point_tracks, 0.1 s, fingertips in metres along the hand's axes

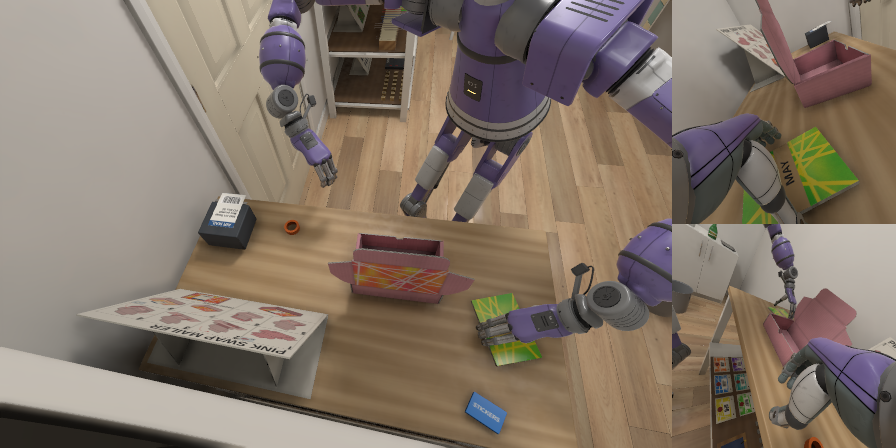R -29 -138 932, 18 61 77, 58 57 -59, 35, tips 15 22 124, 21 72 125, 4 72 125, -13 73 122. L 397 233 763, 2 43 90, 99 -16 5, 96, tips 15 19 119, 21 -113 120, 4 -114 122, -13 -114 117. Base. Camera 828, -10 -53 -84
0: (314.8, 139.5, 0.839)
1: (319.2, 169.2, 0.948)
2: (330.1, 178.6, 0.916)
3 thumb: (0.015, 0.022, 0.124)
4 index: (0.021, 0.072, 0.125)
5 middle: (0.004, 0.072, 0.125)
6 ring: (-0.013, 0.073, 0.122)
10: (534.3, 314.6, 0.655)
11: (531.3, 319.8, 0.766)
12: (483.1, 328.8, 0.760)
13 thumb: (0.015, 0.019, 0.119)
14 index: (0.021, -0.113, 0.120)
15 middle: (0.004, -0.114, 0.122)
16 ring: (-0.013, -0.114, 0.117)
base: (0.000, 0.000, 0.000)

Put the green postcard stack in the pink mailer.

0: (314.7, 139.5, 0.840)
1: (319.1, 169.3, 0.948)
2: (330.0, 178.6, 0.916)
4 index: (0.021, 0.072, 0.126)
10: (531.3, 315.5, 0.665)
11: (529.0, 320.6, 0.776)
12: (481.3, 329.5, 0.770)
13 thumb: (0.015, 0.020, 0.119)
15 middle: (0.004, -0.114, 0.121)
